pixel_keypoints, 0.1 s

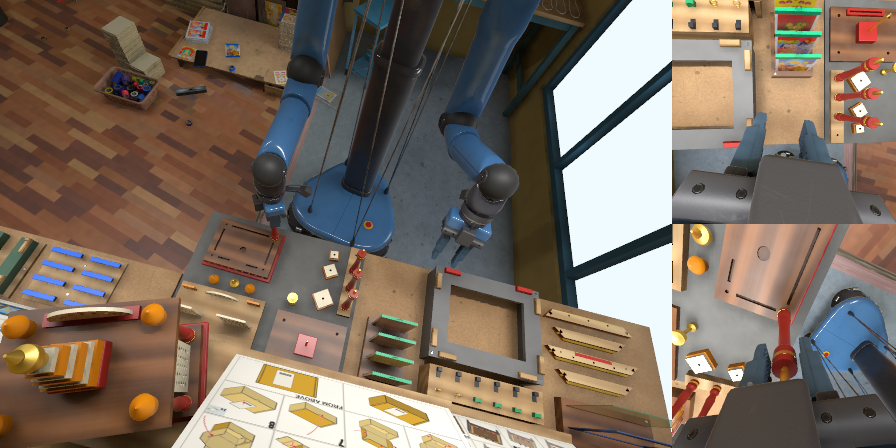R -176 -19 948, -12 45 88, -31 -86 40, 34. L 266 80 822, -28 74 61, -91 -41 8, 39. Base. Camera 1822, 13 -45 -89

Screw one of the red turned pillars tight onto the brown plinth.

R435455500443499504431480496 L633492500
